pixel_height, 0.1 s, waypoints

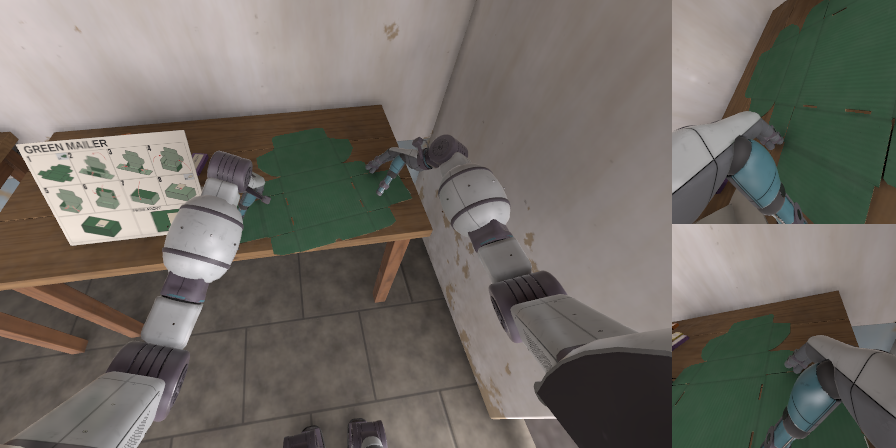R 136 700 680, -68 70 -24, -14 20 97, 119, tips 22 -13 152, 30 130 153, 6 131 155. L -286 710 565, -37 92 -10, -22 -20 -95, 119, tips 22 14 152, 30 -129 154, 6 -130 154. Base. Camera 744, 0 82 57, 100 0 0

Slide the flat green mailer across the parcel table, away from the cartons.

R378183043499498501500t500500499i500500500m499498500 L247210031499499500500t500500500i502500500m500500500 B500500500
